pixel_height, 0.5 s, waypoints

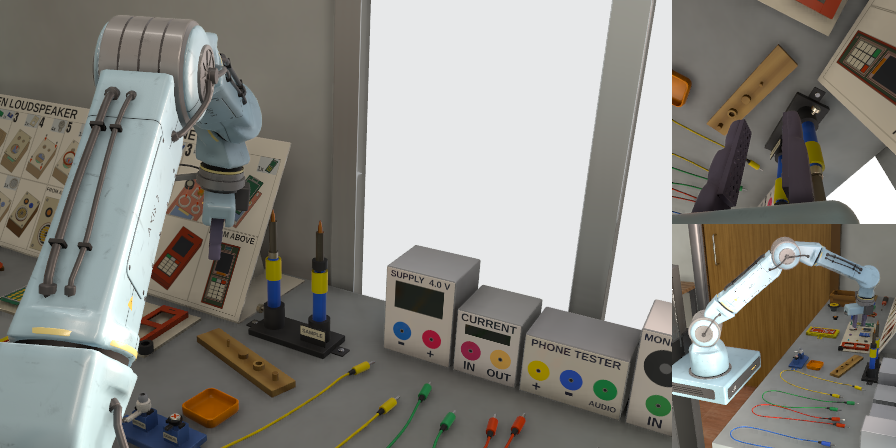R -174 405 1003, -13 99 -2, -14 0 99, 27. Camera 568, 1 35 94, 100 -2 0

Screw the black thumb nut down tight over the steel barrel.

R169287101504577520505
